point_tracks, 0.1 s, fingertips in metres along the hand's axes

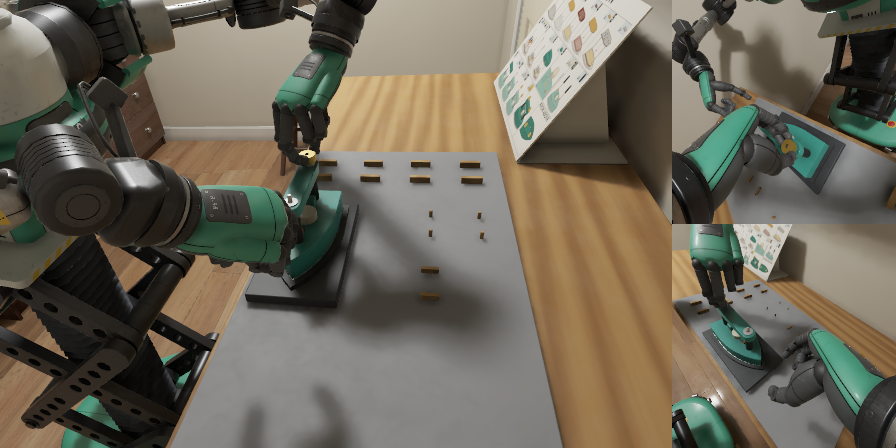R -87 29 484, -4 49 87, 96 -24 18, 33, tips 15 14 125, 15 79 125, 6 44 74, -10 40 66, -21 39 59. L -42 -106 640, 10 80 59, 64 -51 58, 17, tips 16 -30 124, 23 -63 125, 7 -62 125, -10 -43 56, -22 -42 51. Base. Camera 442, -9 -80 -60
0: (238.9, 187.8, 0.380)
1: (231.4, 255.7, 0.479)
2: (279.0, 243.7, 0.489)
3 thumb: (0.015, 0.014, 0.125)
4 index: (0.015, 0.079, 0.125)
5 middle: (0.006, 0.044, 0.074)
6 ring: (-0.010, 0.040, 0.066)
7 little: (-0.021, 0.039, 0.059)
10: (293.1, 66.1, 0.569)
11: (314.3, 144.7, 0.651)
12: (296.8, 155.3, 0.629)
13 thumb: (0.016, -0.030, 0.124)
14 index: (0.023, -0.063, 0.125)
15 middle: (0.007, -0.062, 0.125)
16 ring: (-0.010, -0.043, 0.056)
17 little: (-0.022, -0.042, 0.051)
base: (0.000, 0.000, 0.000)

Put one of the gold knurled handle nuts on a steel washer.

0: (242.7, 185.6, 0.383)
1: (239.4, 238.4, 0.492)
2: (283.7, 230.1, 0.497)
3 thumb: (0.015, 0.015, 0.125)
4 index: (0.015, 0.078, 0.125)
5 middle: (0.007, 0.044, 0.074)
6 ring: (-0.010, 0.041, 0.066)
10: (293.7, 67.4, 0.568)
11: (313.4, 148.9, 0.643)
12: (298.9, 153.0, 0.637)
13 thumb: (0.017, -0.044, 0.120)
14 index: (0.022, -0.055, 0.123)
15 middle: (0.006, -0.057, 0.122)
16 ring: (-0.011, -0.044, 0.055)
17 little: (-0.021, -0.042, 0.051)
